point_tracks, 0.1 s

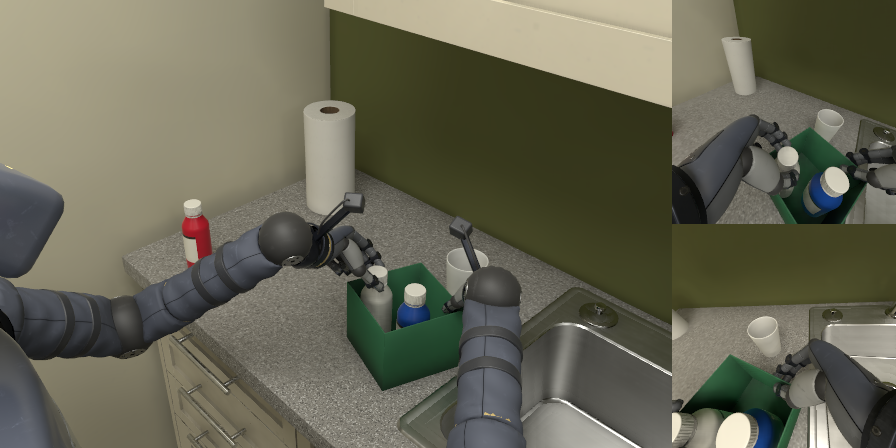R 190 133 1094, -47 37 80, 81 -16 56, 0, tips 16 38 124, 25 53 126, 7 53 126, -10 42 57, -22 42 52. L 63 81 1089, 64 64 43, 4 53 -85, 33, tips 15 -21 125, 24 -70 125, 6 -69 126, -10 -40 66, -21 -39 60. Camera 799, -1 -85 -53
0: (502.6, 283.0, 0.999)
1: (448.2, 307.1, 1.089)
2: (457.1, 304.3, 1.100)
3: (0.016, 0.038, 0.124)
4: (0.025, 0.053, 0.126)
5: (0.007, 0.053, 0.126)
6: (-0.010, 0.042, 0.057)
7: (-0.022, 0.042, 0.052)
10: (326.2, 225.6, 1.037)
11: (375.7, 283.6, 1.066)
12: (372.7, 263.8, 1.111)
13: (0.015, -0.021, 0.125)
14: (0.024, -0.070, 0.125)
15: (0.006, -0.069, 0.126)
16: (-0.010, -0.040, 0.066)
17: (-0.021, -0.039, 0.060)

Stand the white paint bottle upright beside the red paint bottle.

0: (502.0, 283.5, 1.000)
1: (447.6, 307.6, 1.089)
2: (456.5, 304.8, 1.101)
3: (0.016, 0.045, 0.122)
4: (0.023, 0.047, 0.124)
5: (0.007, 0.051, 0.125)
6: (-0.011, 0.042, 0.057)
7: (-0.021, 0.042, 0.052)
10: (326.3, 225.1, 1.037)
11: (375.5, 281.4, 1.070)
12: (373.1, 265.0, 1.107)
13: (0.015, -0.026, 0.125)
14: (0.024, -0.066, 0.125)
15: (0.006, -0.063, 0.126)
16: (-0.010, -0.040, 0.065)
